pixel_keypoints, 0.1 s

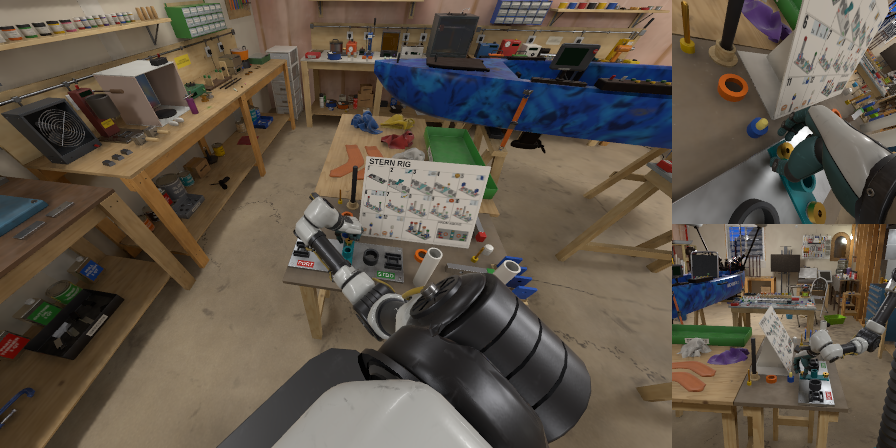R 43 54 834, 0 68 73, 90 -32 30, 36, tips 17 23 124, 24 74 125, 6 73 126, -10 41 61, -22 40 56. Base. Head -41 47. Camera 1546, 0 -68 -73

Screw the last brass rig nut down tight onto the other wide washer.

R512486500505523502516517498t499499500i500498500m500498500r500500503l501500502 B500500500 E501500
